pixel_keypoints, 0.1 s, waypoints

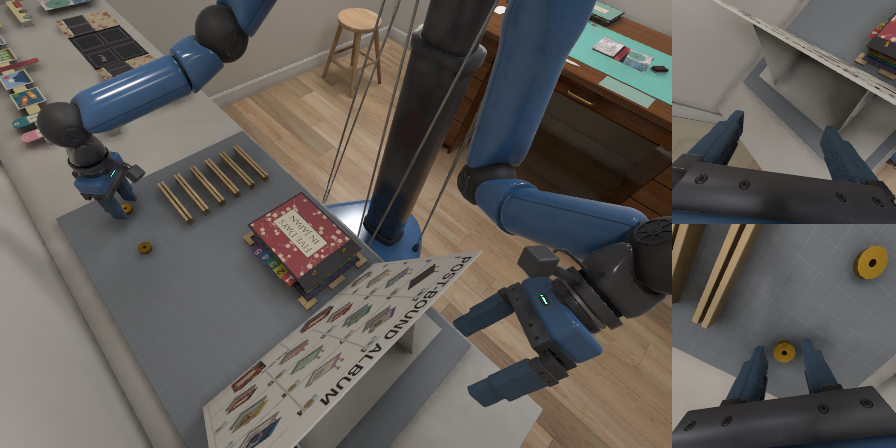R -480 -43 753, -8 57 82, -5 82 -57, 43. L 173 164 414, -68 60 42, 15 -45 88, 94. Base. Camera 670, 8 -56 -82

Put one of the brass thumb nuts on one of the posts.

R263418507295458506284490507 L730623502628646501647756500 B500500500
